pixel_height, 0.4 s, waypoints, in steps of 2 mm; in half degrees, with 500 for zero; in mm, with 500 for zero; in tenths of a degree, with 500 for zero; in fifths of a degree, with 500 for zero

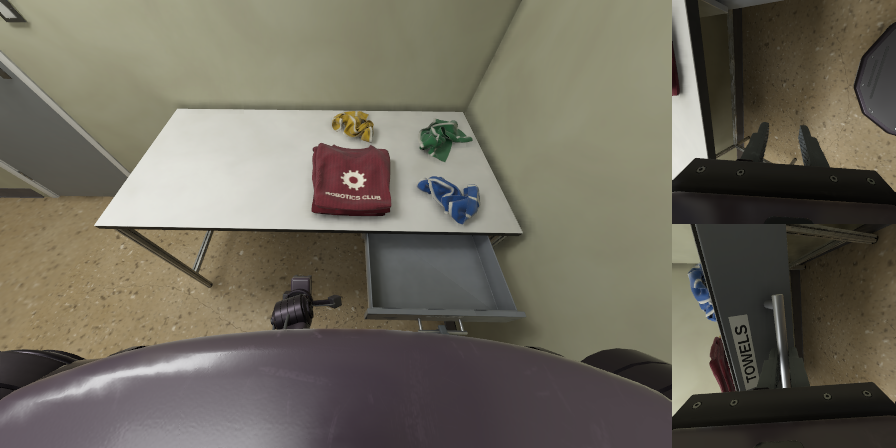R 326 763 93, 2 43 90, -1 90 -43, 12. L -88 666 195, 0 87 50, -1 50 -87, 39. Base. Head 0 57. Camera 1477, 0 84 54, 100 0 0

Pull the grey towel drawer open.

R442335357500501500488 L305288406
